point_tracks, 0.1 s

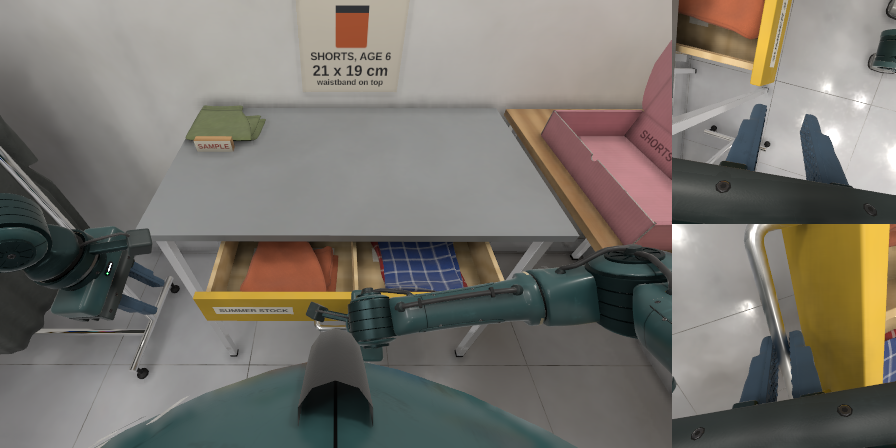R 51 204 635, 1 35 94, -1 -94 35, 12. L -285 109 495, 19 48 85, 0 87 -49, 32. Base. Head 0 48. Camera 1316, 0 -67 -74
0: (366.1, 323.2, 0.523)
1: (361.4, 335.7, 0.630)
2: (360.8, 318.6, 0.641)
10: (81.9, 265.1, 0.393)
11: (144.3, 311.3, 0.483)
12: (153.8, 278.0, 0.508)
base: (0.000, 0.000, 0.000)
head: (-0.001, 0.837)

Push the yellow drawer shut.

0: (365.6, 312.8, 0.536)
1: (361.2, 323.1, 0.646)
2: (360.8, 308.4, 0.655)
10: (82.1, 265.1, 0.393)
11: (144.5, 311.3, 0.482)
12: (153.9, 278.0, 0.508)
